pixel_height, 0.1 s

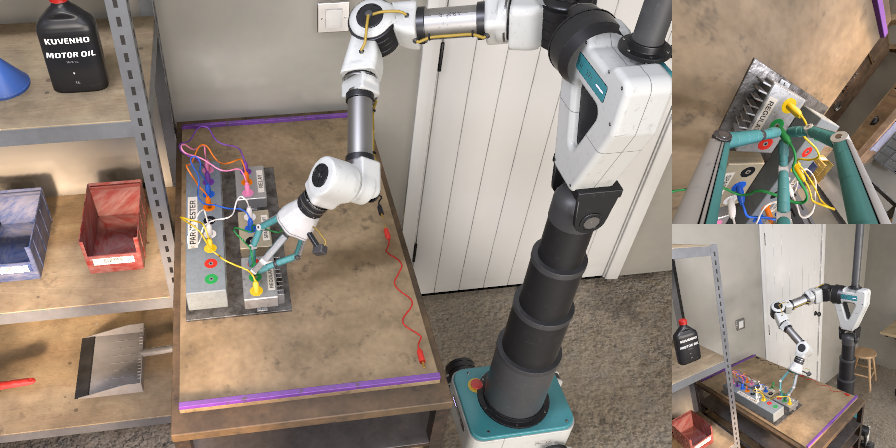R -154 1149 1044, -57 82 -5, -81 -57 -14, 9, tips 0 -11 198, 9 5 198, -9 4 199. Base. Camera 1229, 1 70 72, 100 -2 0

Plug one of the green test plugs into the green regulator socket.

R255269072500500500507t500519492i472484486m529484486 B500500500
